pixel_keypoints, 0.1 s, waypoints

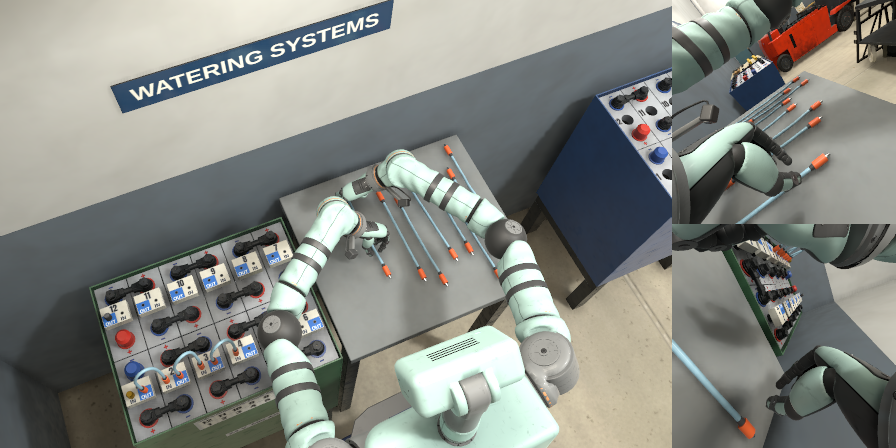R 27 -67 1671, -23 14 96, -92 28 -26, 5, tips 13 26 105, 13 52 106, 6 36 62. L 98 66 1604, 4 63 78, -90 37 -25, 5, tips 13 -27 104, 13 -52 105, 5 -37 62. Base. Camera 2394, 2 -44 -90

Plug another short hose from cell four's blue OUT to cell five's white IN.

R525450507518457507506463506t500500500i500500499m500500499 L542489510537540507548532508t499501500i501500500m499500499 B500500500
